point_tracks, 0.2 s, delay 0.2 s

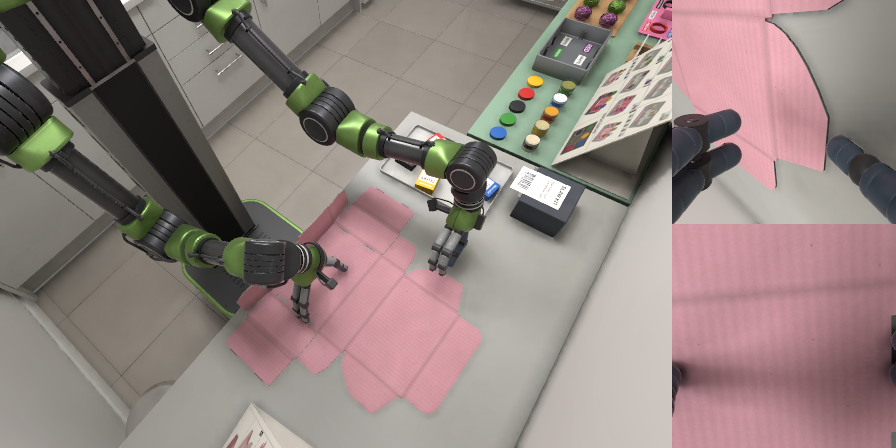R -30 154 870, 24 61 75, -63 69 -35, 126, tips 0 -75 145, 12 74 147, -12 74 146. L 245 89 842, -25 91 33, 63 -10 77, 53, tips 0 36 145, 12 -35 147, -12 -34 147. Base. Camera 844, -9 -49 -87
0: (306.4, 262.3, 0.780)
1: (341.9, 266.8, 0.896)
2: (301.1, 314.3, 0.845)
3: (0.000, -0.075, 0.145)
4: (0.012, 0.074, 0.147)
5: (-0.012, 0.074, 0.146)
10: (463.9, 213.3, 0.803)
11: (450.7, 259.8, 0.870)
12: (437.5, 265.7, 0.814)
13: (0.000, 0.036, 0.145)
14: (0.012, -0.035, 0.147)
15: (-0.012, -0.034, 0.147)
base: (0.000, 0.000, 0.000)

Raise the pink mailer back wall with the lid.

0: (307.3, 266.5, 0.795)
1: (340.7, 271.0, 0.910)
2: (303.3, 315.4, 0.862)
3: (0.000, -0.059, 0.150)
5: (-0.012, 0.032, 0.153)
10: (463.7, 216.3, 0.808)
11: (450.5, 262.3, 0.875)
12: (437.4, 268.3, 0.818)
13: (0.000, 0.035, 0.145)
15: (-0.012, -0.035, 0.147)
